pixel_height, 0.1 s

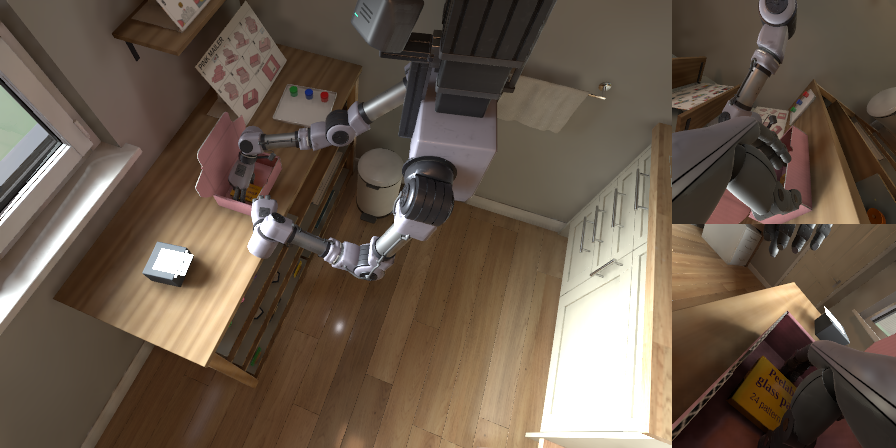R -364 1267 813, -16 99 6, -34 0 -94, 79, tips 15 0 125, 25 94 125, 5 93 125, -11 41 63, -27 39 57. L -251 1164 657, -26 88 40, -12 38 -92, 35, tips 15 -21 125, 23 -71 125, 5 -72 125, -13 -72 121, -33 -73 110. Base. Camera 1286, -2 88 47, 100 2 0

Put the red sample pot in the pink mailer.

R245190019500500500499t500500500i500500500m500500500r500499503l500500502 L267213122500500500501t500500500i500500500m500500500r501501500l500500500 B500500500
